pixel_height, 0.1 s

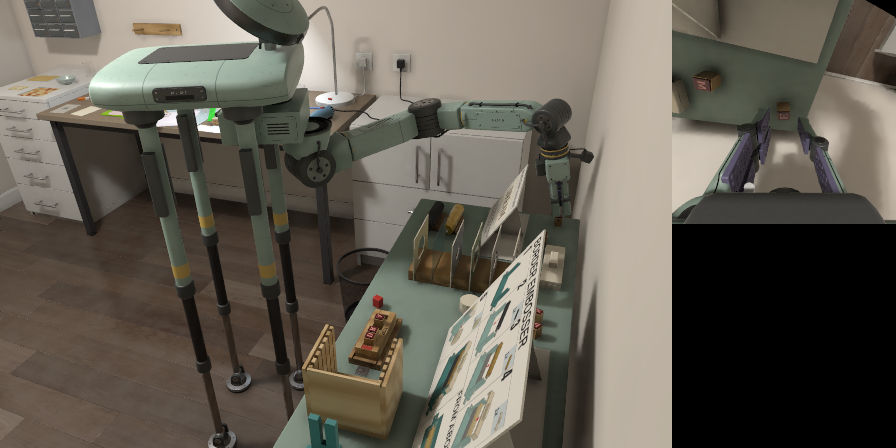R 536 698 1248, 22 98 2, 19 -6 98, 36. Base. Camera 760, -3 50 87, 100 6 0

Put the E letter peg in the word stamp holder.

R558207051500501500500 B500500500
